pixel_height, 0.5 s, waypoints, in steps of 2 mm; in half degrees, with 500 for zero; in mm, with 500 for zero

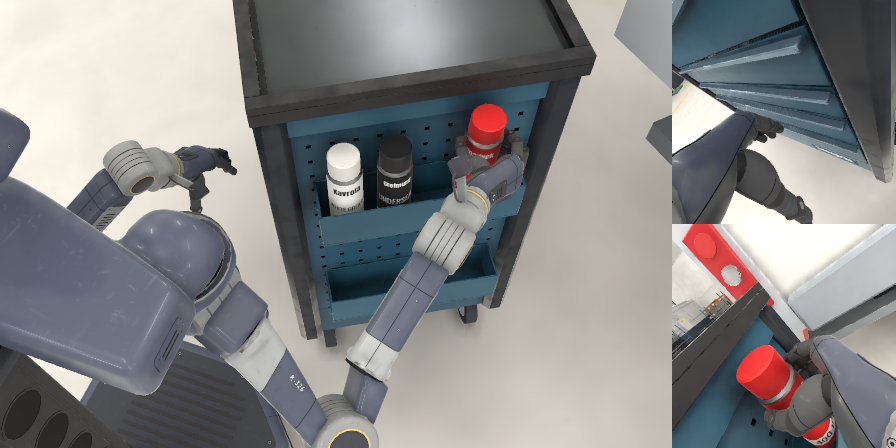R 194 836 698, -13 26 96, 99 0 13, 53, tips 15 12 124, 21 80 126, 4 81 126, -13 80 122, -28 75 109. L -286 1022 747, 6 100 2, -48 4 -88, 96, tips 15 12 123, 21 -106 124, 4 -106 125, -13 -107 122, -28 -104 102. Camera 1717, -4 84 55, 100 5 0

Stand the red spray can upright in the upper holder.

R477153415491501499485t501526495i500485498m500490498r500496499l500500500 L212191347500500500500
